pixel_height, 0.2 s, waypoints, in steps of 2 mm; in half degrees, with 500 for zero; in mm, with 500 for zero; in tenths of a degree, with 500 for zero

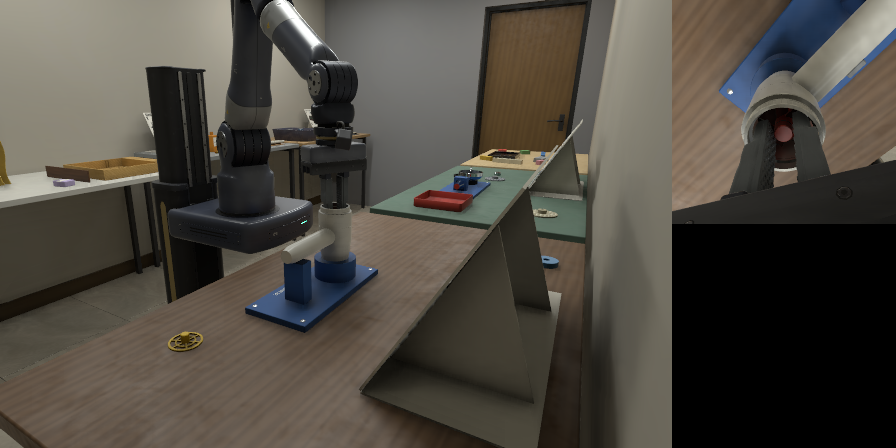R -3 192 743, 2 100 0, -88 1 -48, 17. Base. Camera 1183, 0 28 96, 100 0 0

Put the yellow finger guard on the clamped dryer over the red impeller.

R334193511500500501500 B500500500
